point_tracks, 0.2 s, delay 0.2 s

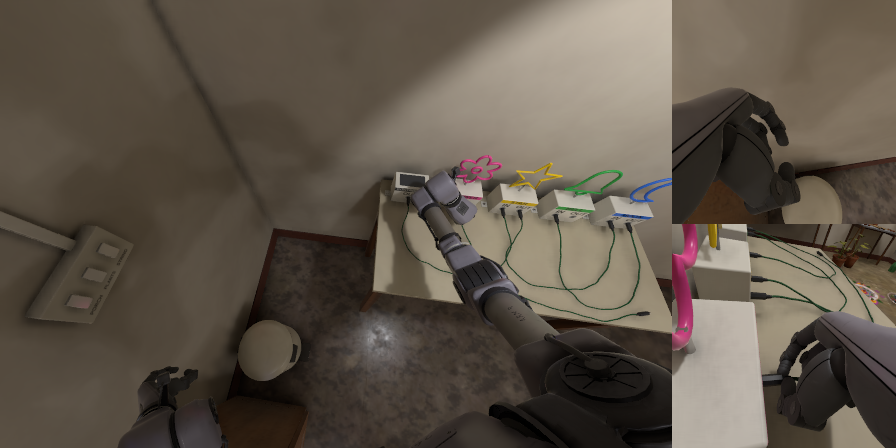R 448 -45 909, 20 12 97, 80 55 -23, 0, tips 12 41 107, 21 54 111, 5 45 63, -12 43 56, -28 40 51. L -366 354 599, 16 1 99, 98 -14 -15, 9, tips 16 -29 108, 22 -63 110, 5 -43 74, -11 -40 66, -27 -38 60. Base. Head -27 64. Camera 831, 0 -43 -90
0: (468.0, 204.4, 0.792)
1: (455.1, 209.2, 0.911)
2: (460.1, 212.1, 0.906)
3: (0.012, 0.041, 0.107)
4: (0.021, 0.054, 0.111)
5: (0.005, 0.045, 0.063)
6: (-0.012, 0.043, 0.056)
7: (-0.028, 0.040, 0.051)
10: (136.1, 405.2, 0.480)
11: (188.7, 369.5, 0.596)
12: (177.9, 370.0, 0.601)
13: (0.016, -0.029, 0.108)
14: (0.022, -0.063, 0.110)
15: (0.005, -0.043, 0.074)
16: (-0.011, -0.040, 0.066)
17: (-0.027, -0.038, 0.060)
base: (0.000, 0.000, 0.000)
head: (-0.471, 1.118)

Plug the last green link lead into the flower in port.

0: (469.5, 206.8, 0.789)
1: (456.1, 210.8, 0.908)
2: (461.2, 213.7, 0.903)
3: (0.018, 0.053, 0.099)
4: (0.020, 0.035, 0.098)
7: (-0.028, 0.040, 0.050)
10: (136.7, 402.1, 0.482)
11: (189.1, 366.9, 0.598)
12: (178.2, 367.4, 0.603)
14: (0.022, -0.064, 0.110)
16: (-0.012, -0.040, 0.066)
17: (-0.027, -0.038, 0.059)
base: (0.001, 0.000, 0.002)
head: (-0.468, 1.118)
